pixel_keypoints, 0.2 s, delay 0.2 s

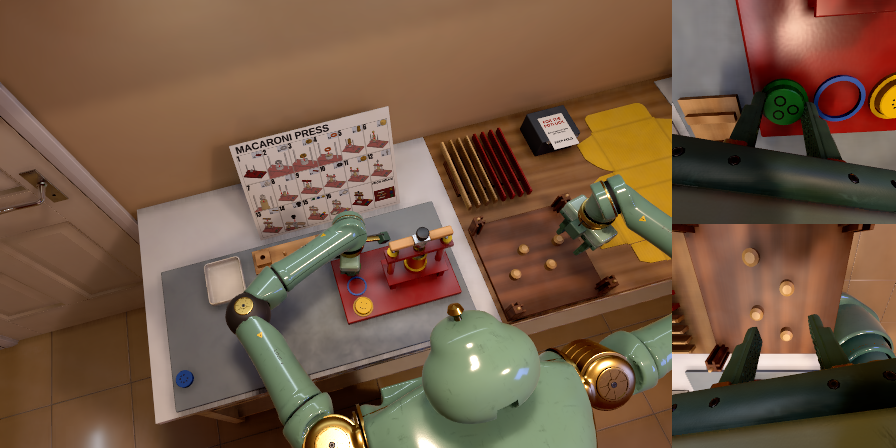R 557 38 1124, 5 43 90, 47 78 -41, 50. L 40 107 1266, 5 44 90, -3 90 -43, 39. Base. Camera 1240, -5 -43 -90

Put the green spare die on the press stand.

R754489500 L513532496514577494514539499 B500500500
